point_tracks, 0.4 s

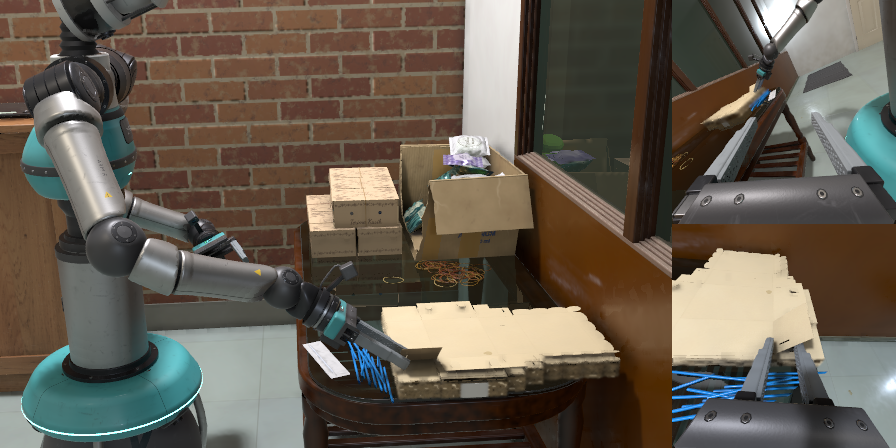R 108 220 1297, 85 51 11, -4 28 -96, 30. L -240 98 1703, 38 33 -86, -86 48 -19, 80. Camera 1144, -2 -95 -30
0: (338.4, 319.6, 1.284)
1: (399.5, 348.8, 1.321)
2: (400.7, 362.1, 1.273)
10: (211.5, 248.1, 1.807)
11: (204.5, 279.3, 1.694)
12: (245.1, 256.9, 1.713)

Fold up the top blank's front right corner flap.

0: (337.5, 319.8, 1.285)
1: (398.2, 348.7, 1.321)
2: (400.2, 357.2, 1.290)
